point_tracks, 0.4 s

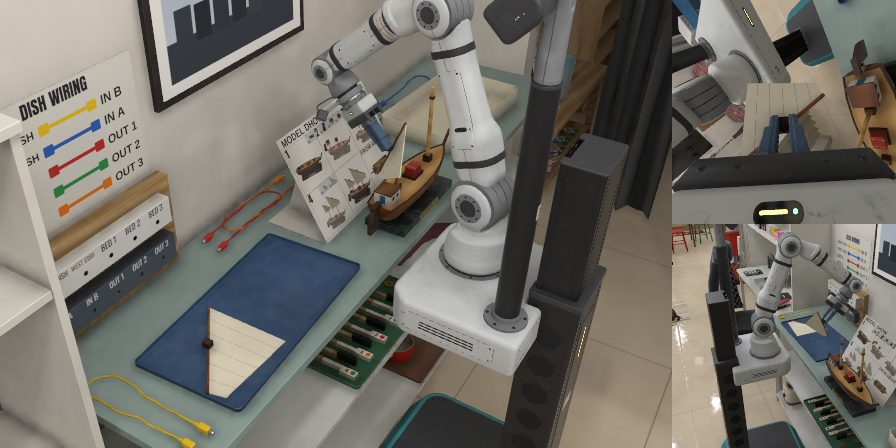R 116 -188 1820, 58 80 14, -33 8 94, 13. Base. Camera 1224, 0 -81 -58
0: (354.7, 102.2, 1.803)
1: (386.6, 142.6, 1.805)
2: (381.2, 145.0, 1.835)
base: (0.000, 0.000, 0.000)

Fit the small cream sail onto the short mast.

0: (369.6, 88.9, 1.823)
1: (399.4, 130.0, 1.829)
2: (398.0, 130.2, 1.849)
